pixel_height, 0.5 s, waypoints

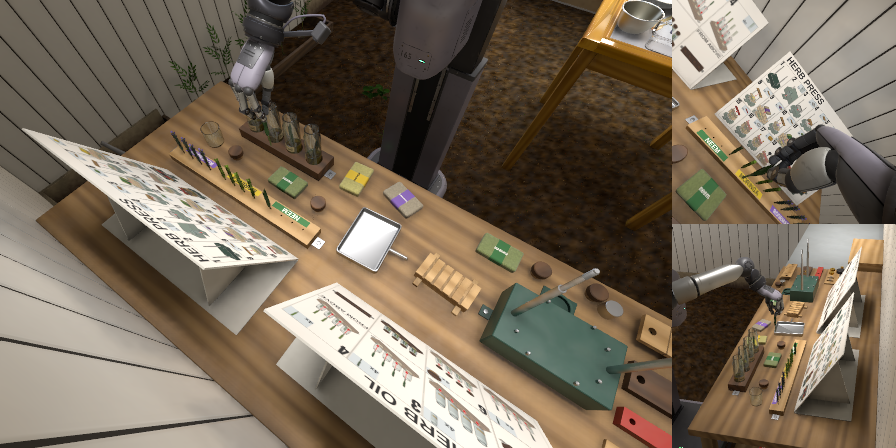R -133 418 464, 0 100 -1, -58 -1 -82, 1, tips 13 32 105, 20 45 106, 5 46 106, -8 35 50. Base. Camera 652, 0 87 49, 100 0 0

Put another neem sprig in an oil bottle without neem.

R260068224501500500499t500507498i499497499m500497499r500500500 B500500500
